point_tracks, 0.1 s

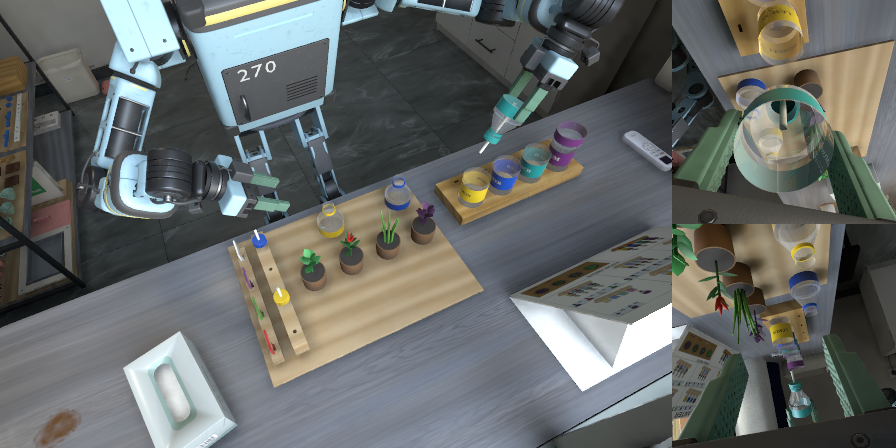R -116 -60 787, 74 10 66, -39 -74 55, 56. L 366 -239 818, -35 69 64, 1 68 -73, 61. Base. Camera 841, -7 -58 -81
0: (219.0, 182.6, 0.708)
1: (282.1, 206.6, 0.766)
2: (270.3, 179.5, 0.808)
10: (555.2, 49.9, 0.742)
11: (521.0, 115.9, 0.789)
12: (507.7, 97.4, 0.848)
base: (0.000, 0.000, 0.000)

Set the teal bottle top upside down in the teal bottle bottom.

0: (218.1, 178.3, 0.708)
1: (280.4, 202.8, 0.770)
2: (261.2, 187.8, 0.821)
10: (571.8, 41.3, 0.740)
11: (544.0, 109.4, 0.802)
12: (530.2, 88.9, 0.854)
